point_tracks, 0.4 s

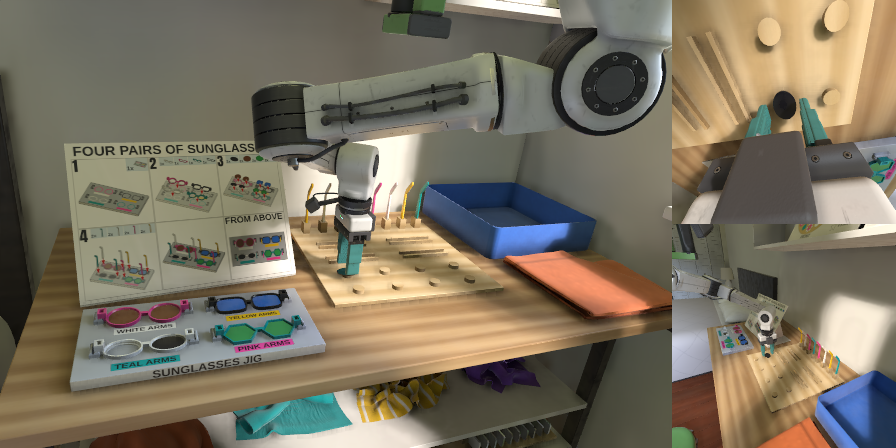R 26 85 1046, -9 92 37, 32 38 -87, 43. Base. Camera 508, 9 -92 -37
0: (352.7, 210.4, 1.001)
1: (342.1, 255.7, 1.073)
2: (352.2, 268.9, 1.018)
base: (0.000, 0.000, 0.000)

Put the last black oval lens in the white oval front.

0: (352.2, 215.0, 1.004)
1: (341.7, 259.8, 1.076)
2: (351.7, 273.2, 1.021)
